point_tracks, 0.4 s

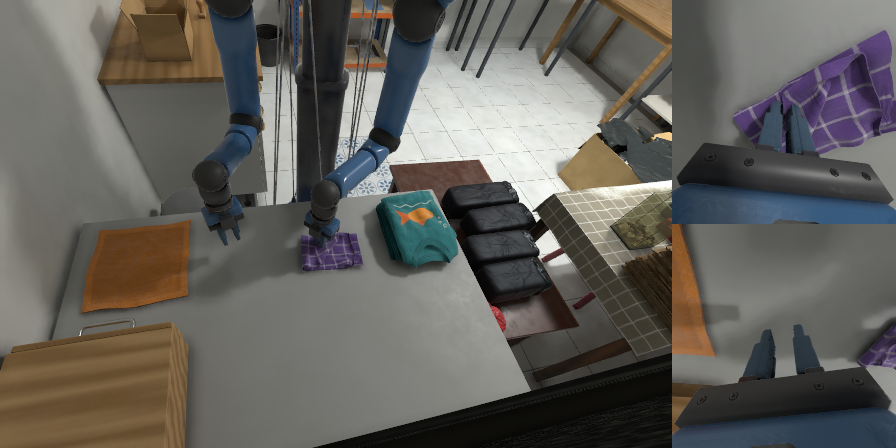R -301 37 950, -2 68 74, 84 -39 39, 26. L -50 54 1050, -10 58 80, 84 49 -25, 12. Base. Camera 900, 10 -58 -81
0: (219.7, 206.0, 0.862)
1: (221.5, 239.4, 0.941)
2: (237.1, 232.8, 0.959)
10: (321.7, 217.3, 0.954)
11: (323.2, 242.6, 1.046)
12: (314.9, 237.6, 1.054)
base: (0.000, 0.000, 0.000)

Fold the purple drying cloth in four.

0: (219.6, 206.2, 0.862)
1: (221.4, 239.5, 0.941)
2: (237.2, 232.9, 0.959)
10: (319.8, 216.8, 0.957)
11: (320.7, 241.3, 1.051)
12: (314.4, 237.5, 1.057)
